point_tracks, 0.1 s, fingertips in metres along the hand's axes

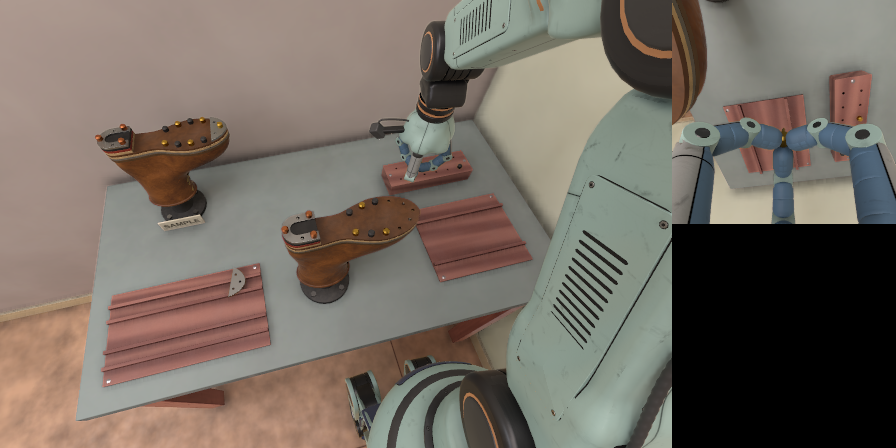R 160 -109 656, 0 50 87, 43 -78 45, 6, tips 0 -11 132, 8 6 132, -11 5 132. Base. Head -14 60. Camera 747, 0 -50 -86
0: (428.4, 124.2, 0.552)
1: (411.7, 174.0, 0.650)
2: (415.8, 164.9, 0.661)
3 thumb: (0.000, -0.011, 0.132)
4 index: (0.008, 0.006, 0.132)
5 middle: (-0.011, 0.005, 0.132)
base: (0.000, 0.000, 0.000)
head: (-0.246, 1.044)

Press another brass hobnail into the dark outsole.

0: (419.1, 127.4, 0.514)
1: (401.7, 183.2, 0.608)
2: (407.3, 167.7, 0.627)
3 thumb: (0.000, 0.012, 0.109)
4 index: (-0.019, -0.012, 0.096)
5 middle: (0.019, -0.011, 0.095)
